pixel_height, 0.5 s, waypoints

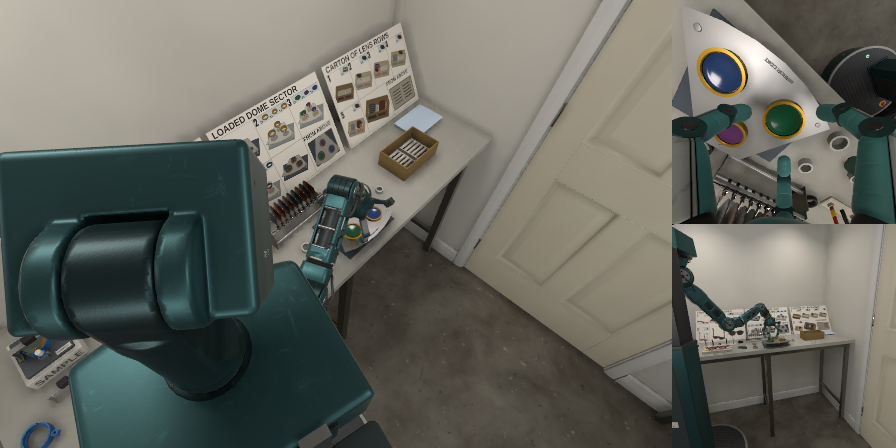R 67 893 618, 0 100 0, -55 0 -83, 84, tips 0 -51 150, 44 25 150, -43 25 150. Base. Camera 965, 2 82 57, 100 -2 0

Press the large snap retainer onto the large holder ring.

R352225072500500500564t500466502i529517503m470518503 B500500500
